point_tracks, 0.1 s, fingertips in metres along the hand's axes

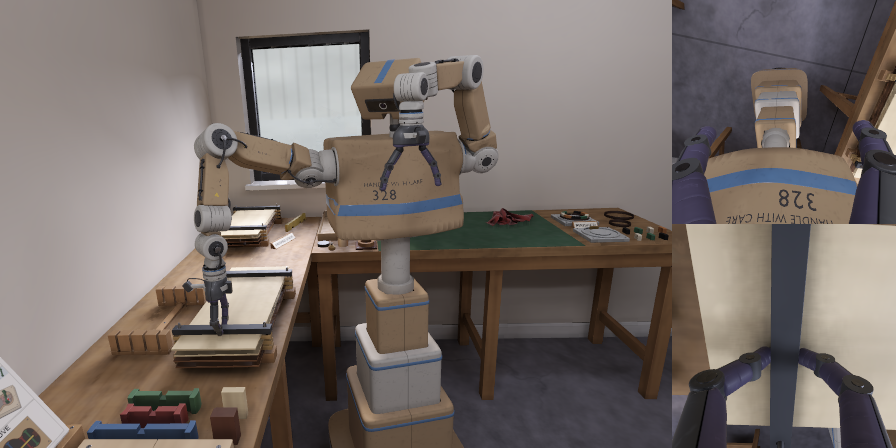R -311 280 1152, 4 96 29, 5 -29 96, 19, tips 0 -18 146, 0 18 146. L 193 -105 1091, 5 96 29, -98 10 -16, 126, tips 0 75 146, 0 -74 147. Base. Camera 688, -5 -96 -29
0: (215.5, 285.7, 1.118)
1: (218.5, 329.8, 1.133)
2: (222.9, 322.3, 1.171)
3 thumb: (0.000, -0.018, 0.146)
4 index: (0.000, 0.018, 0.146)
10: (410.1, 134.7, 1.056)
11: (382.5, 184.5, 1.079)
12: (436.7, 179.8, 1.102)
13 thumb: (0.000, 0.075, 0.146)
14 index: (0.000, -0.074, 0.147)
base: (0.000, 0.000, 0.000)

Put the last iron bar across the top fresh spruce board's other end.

0: (215.5, 285.5, 1.117)
1: (218.8, 329.2, 1.135)
2: (222.7, 322.5, 1.168)
3 thumb: (0.000, -0.019, 0.146)
4 index: (0.000, 0.019, 0.146)
10: (410.2, 134.8, 1.056)
11: (382.6, 184.5, 1.079)
12: (436.7, 179.9, 1.102)
base: (0.000, 0.000, 0.001)
